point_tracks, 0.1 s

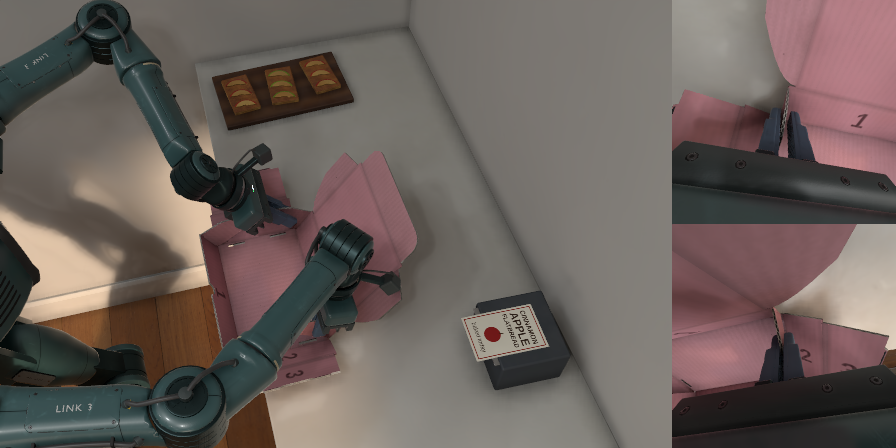R -27 163 1159, -20 63 75, 27 77 -58, 2. L -86 -13 1292, 65 30 70, 27 77 -58, 11. Base. Camera 1932, -1 -60 -80
0: (332.7, 282.7, 1.069)
1: (316.0, 319.9, 1.165)
2: (319.6, 331.9, 1.152)
10: (236.1, 193.3, 1.208)
11: (288.5, 222.2, 1.283)
12: (284.5, 208.9, 1.301)
base: (0.000, 0.000, 0.000)

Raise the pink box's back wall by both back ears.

0: (332.5, 283.0, 1.070)
1: (316.1, 320.8, 1.165)
2: (319.4, 331.5, 1.154)
10: (236.0, 193.6, 1.209)
11: (289.0, 223.4, 1.282)
12: (284.3, 207.6, 1.303)
